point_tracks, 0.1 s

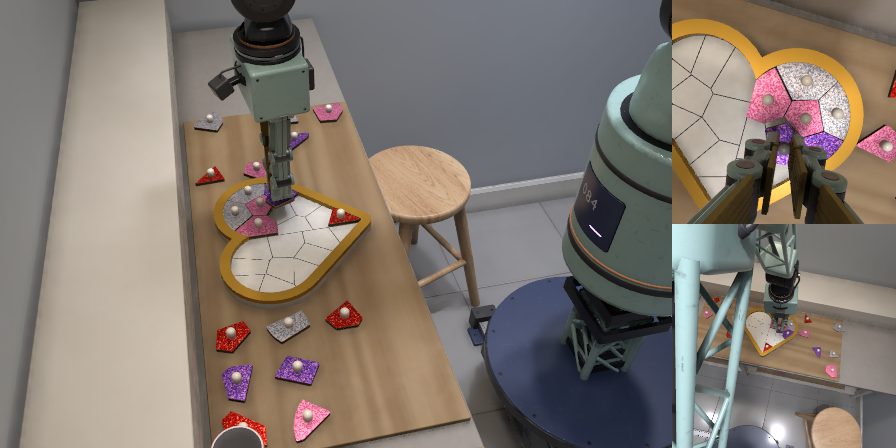R -91 -67 1069, 1 71 70, -34 -66 67, 12. Base. Camera 783, -1 -72 -70
0: (272.8, 120.0, 0.985)
1: (280.9, 187.6, 1.059)
2: (275.3, 175.5, 1.080)
base: (0.000, 0.000, 0.000)

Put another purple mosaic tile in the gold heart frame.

0: (273.9, 123.4, 0.987)
1: (281.6, 188.6, 1.064)
2: (277.5, 181.2, 1.077)
